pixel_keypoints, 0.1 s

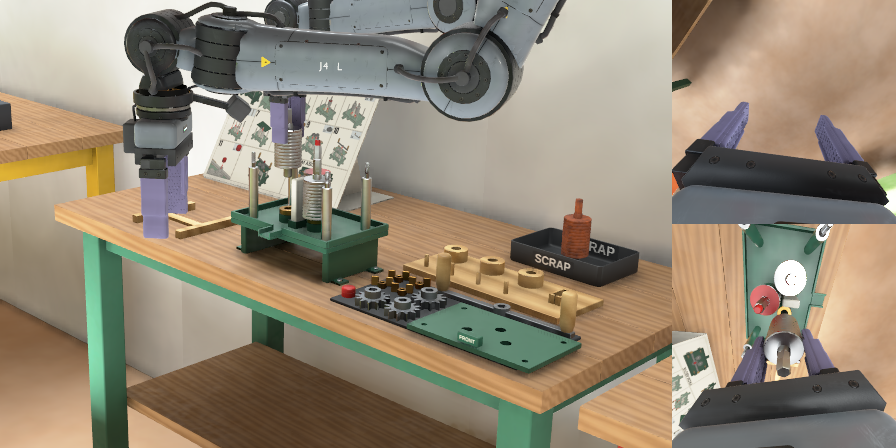R -86 -163 2013, -2 96 29, -45 25 -85, 49. L -205 -11 1352, -2 96 29, -8 29 -95, 94. Camera 673, 2 -96 -29

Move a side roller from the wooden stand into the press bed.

R451285503458378501442388505 L328340501319506501341465501
